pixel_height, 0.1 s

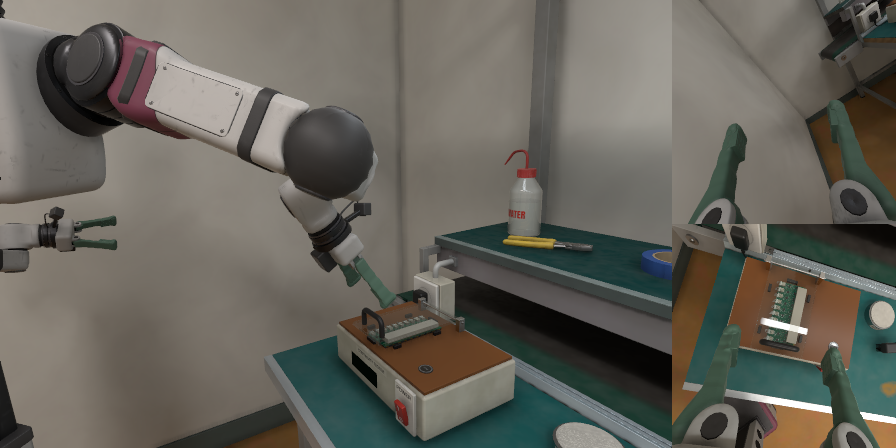R 44 267 665, 47 85 25, 45 1 -89, 99. L -621 225 1050, 88 11 47, 39 40 -83, 100. Camera 458, -1 22 98, 100 5 0

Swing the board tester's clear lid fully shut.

R363268227500500500501 L111231233
